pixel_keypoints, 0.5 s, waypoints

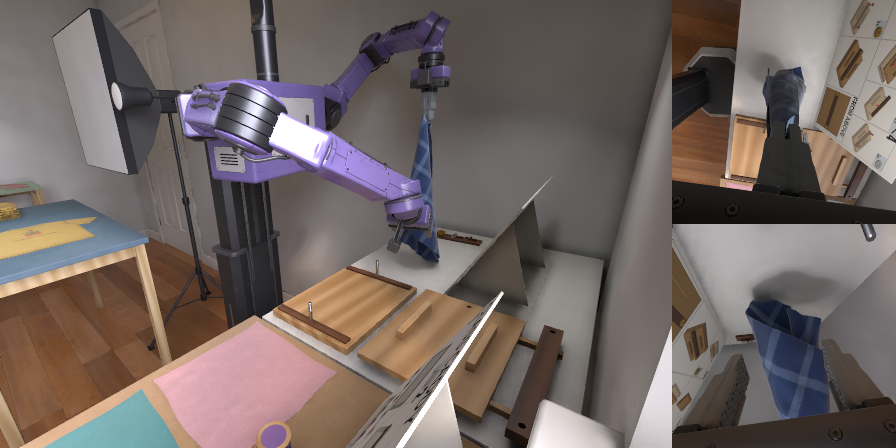R 204 16 857, 32 35 88, -92 -9 37, 70. L 259 -305 916, 3 95 32, 78 18 -61, 2. Base. Camera 1239, -3 -95 -32

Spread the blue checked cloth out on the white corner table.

R570482500 L593256493593326498589327488 B500500500
